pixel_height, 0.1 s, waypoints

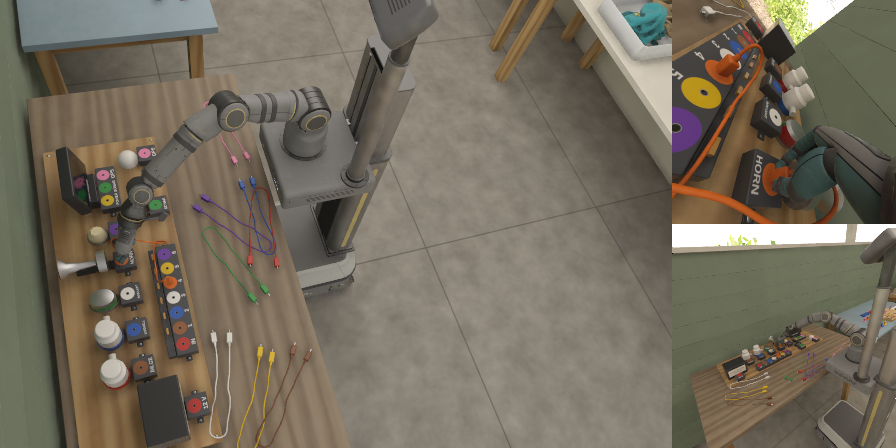R -338 1500 651, -22 97 -4, -19 -9 -98, 1, tips 6 30 103, 13 49 105, 6 38 52. Base. Camera 1556, 15 87 47, 98 -17 0

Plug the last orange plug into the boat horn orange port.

R123257050501500499499t511529486i506472485m500499501 B500500500
